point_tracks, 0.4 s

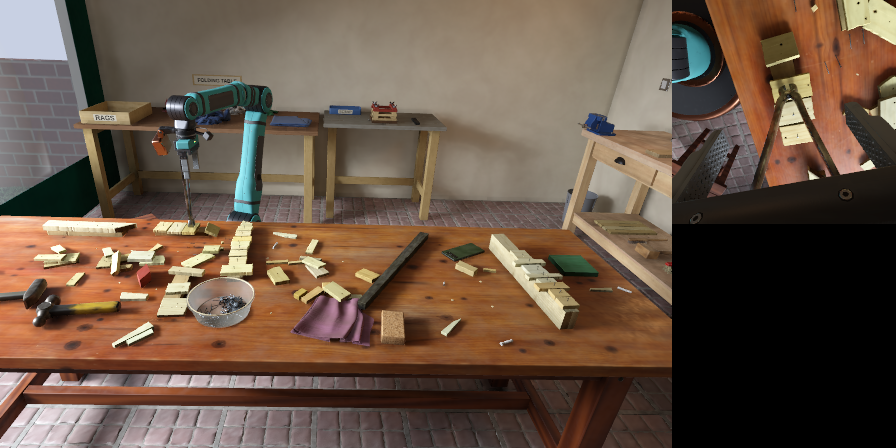R -528 -197 1547, 0 90 43, 2 43 -90, 104. Base. Camera 1543, 4 -90 -44
0: (186.1, 137.0, 1.495)
1: (195.7, 164.2, 1.603)
2: (186.0, 175.0, 1.491)
base: (0.000, 0.000, 0.000)

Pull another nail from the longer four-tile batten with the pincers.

0: (179.9, 138.2, 1.496)
1: (190.0, 165.4, 1.604)
2: (179.7, 176.2, 1.492)
